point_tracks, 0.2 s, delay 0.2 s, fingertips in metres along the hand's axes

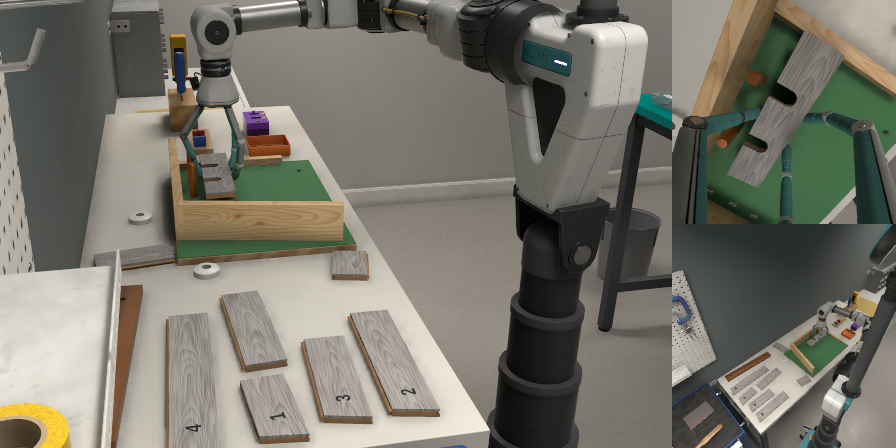R -236 -110 1663, 0 91 40, 98 -9 19, 64, tips 0 -45 200, 28 21 198, -28 21 199. Base. Camera 614, 1 -92 -40
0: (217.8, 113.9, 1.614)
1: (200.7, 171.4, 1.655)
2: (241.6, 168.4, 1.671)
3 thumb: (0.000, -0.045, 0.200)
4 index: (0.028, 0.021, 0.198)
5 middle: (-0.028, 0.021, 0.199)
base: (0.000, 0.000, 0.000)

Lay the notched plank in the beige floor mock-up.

0: (217.6, 123.7, 1.626)
1: (203.9, 180.3, 1.667)
2: (237.3, 177.9, 1.681)
3 thumb: (0.000, -0.033, 0.198)
4 index: (0.025, 0.014, 0.197)
5 middle: (-0.025, 0.014, 0.198)
